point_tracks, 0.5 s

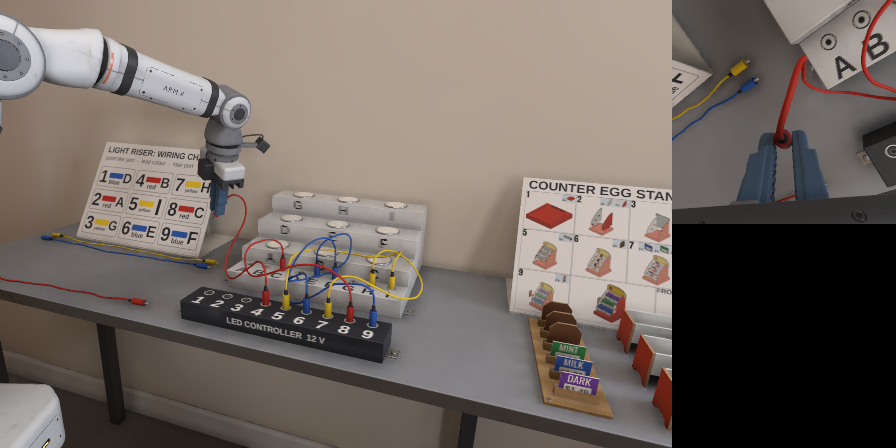R -258 -36 935, -22 84 49, 62 51 -59, 12. Base. Camera 427, 3 -96 -29
0: (221.5, 155.6, 0.876)
1: (213.0, 202.7, 0.945)
2: (219.8, 209.9, 0.926)
base: (0.000, 0.000, 0.000)

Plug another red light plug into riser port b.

0: (243.3, 149.8, 0.862)
1: (250.2, 195.9, 0.945)
2: (257.8, 198.1, 0.937)
